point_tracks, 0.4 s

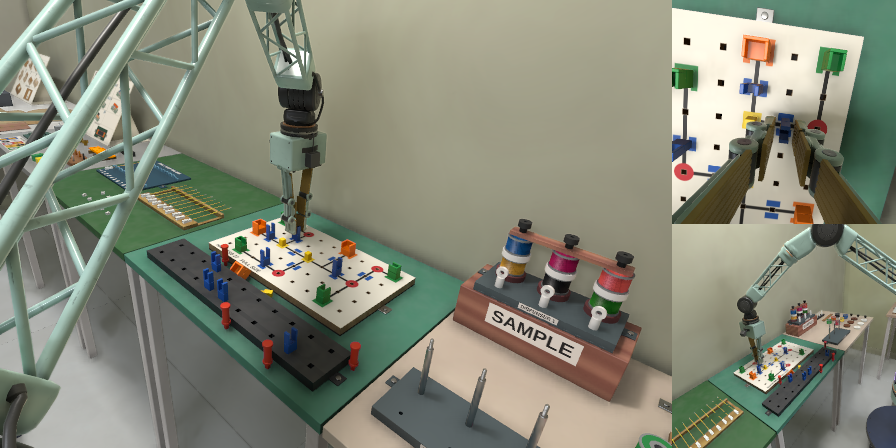R -106 -3 1105, -7 90 43, 67 -27 69, 24. Base. Camera 530, 7 -90 -43
0: (296.4, 179.1, 1.054)
1: (288.7, 224.2, 1.090)
2: (301.1, 219.6, 1.120)
base: (0.000, 0.000, 0.000)

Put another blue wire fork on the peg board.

0: (296.9, 171.0, 1.045)
1: (289.1, 216.8, 1.081)
2: (301.5, 212.4, 1.112)
